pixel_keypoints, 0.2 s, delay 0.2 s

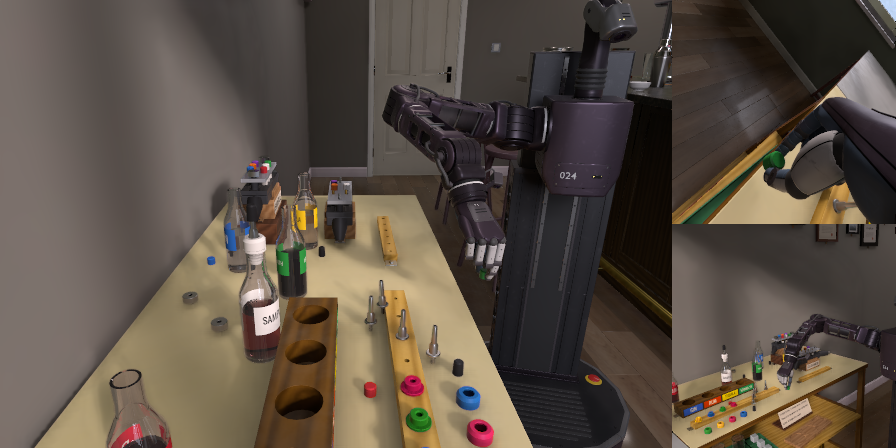R 251 79 786, 1 94 35, 25 34 -91, 6, tips 13 26 104, 13 52 105, 6 37 57, -8 35 50, -18 34 46. Base. Camera 1245, -1 -94 -35

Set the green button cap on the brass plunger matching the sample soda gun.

R654467500643564497649572503t500504499i501496499m500500499l500499499 B387462557
